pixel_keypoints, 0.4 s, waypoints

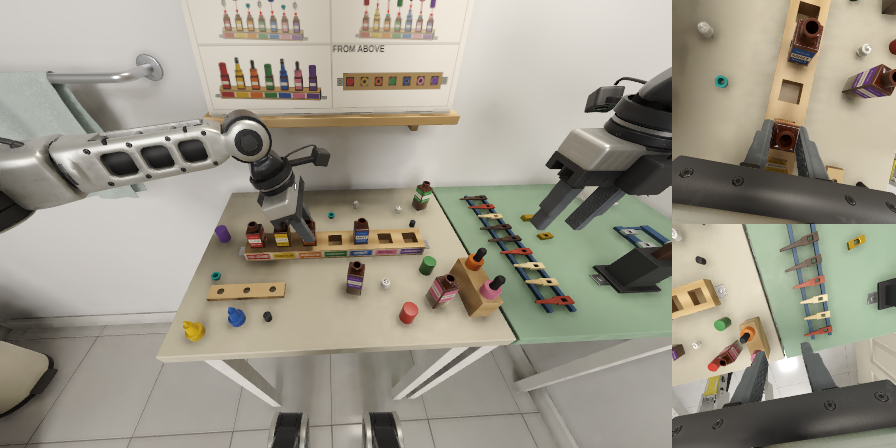R 318 -6 318, 0 71 71, 100 0 0, 42. L -55 12 457, 34 65 67, 5 70 -71, 28. Base. Head 0 45. Camera 393, 0 -71 -71

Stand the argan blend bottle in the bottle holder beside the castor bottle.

R802369501700492501743492500 L442440501472525489472491512 B500500500
